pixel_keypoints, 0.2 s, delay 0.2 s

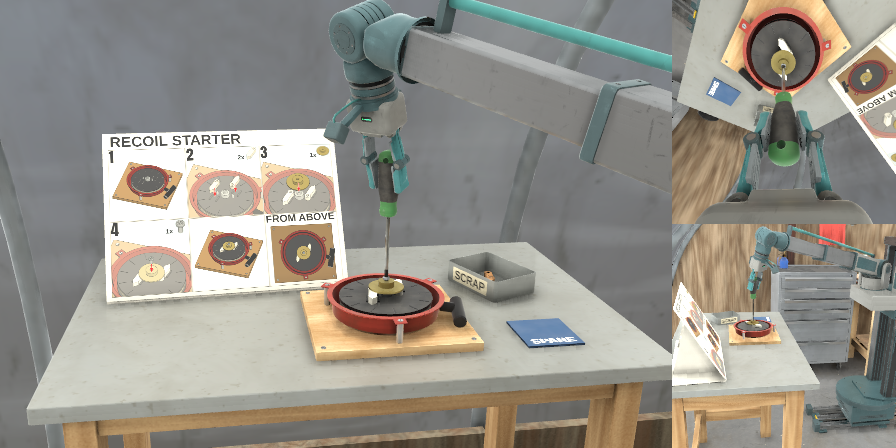R 78 -68 1053, 18 84 51, -79 -18 59, 32. Camera 1341, 1 -96 -29

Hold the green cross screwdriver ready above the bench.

R534321524553439503555434492
